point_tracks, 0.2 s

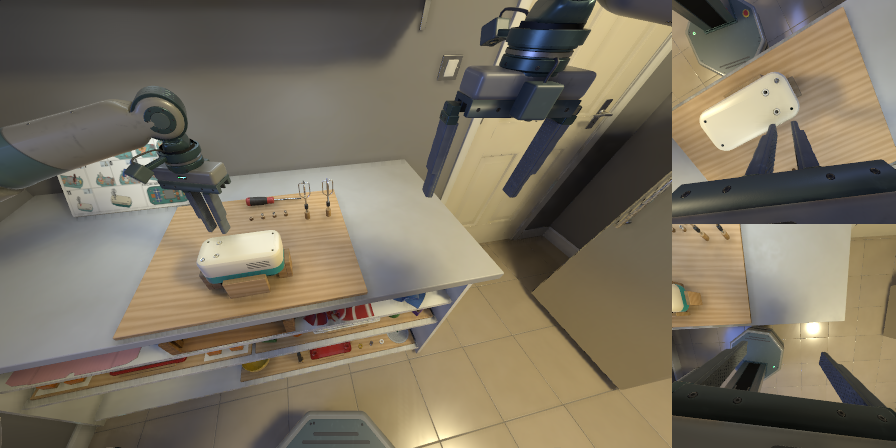R 225 -61 374, 0 73 69, 100 0 0, 128. L -289 6 548, 0 73 68, -99 -11 12, 25. Base. Camera 1407, 0 -73 -69
0: (507.6, 109.6, 0.292)
1: (425.4, 186.8, 0.375)
2: (514.0, 186.8, 0.374)
10: (196.0, 183.7, 0.466)
11: (208.5, 224.4, 0.551)
12: (225.6, 226.4, 0.545)
base: (0.000, 0.000, 0.000)

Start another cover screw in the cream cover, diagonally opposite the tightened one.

0: (507.6, 109.8, 0.292)
1: (425.3, 186.8, 0.375)
2: (513.9, 186.9, 0.374)
10: (212.3, 177.2, 0.512)
11: (220.1, 218.3, 0.589)
12: (238.1, 214.5, 0.600)
